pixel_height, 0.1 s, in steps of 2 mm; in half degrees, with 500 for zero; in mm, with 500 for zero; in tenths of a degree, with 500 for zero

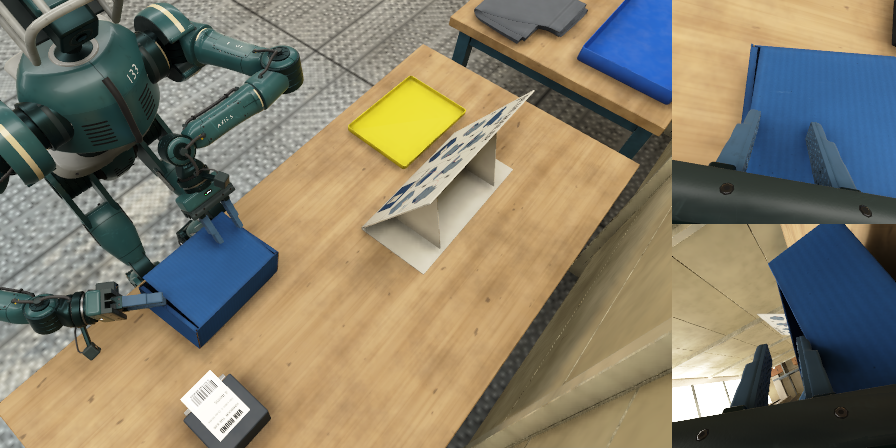R -328 954 403, 98 7 18, -11 96 24, 26. L -211 970 575, 41 82 -40, -67 -3 -74, 46. Base. Camera 1873, 2 85 52, 100 -3 0

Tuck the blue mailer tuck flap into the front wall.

R156300463500502499498 L229234437504500500499 B500500500
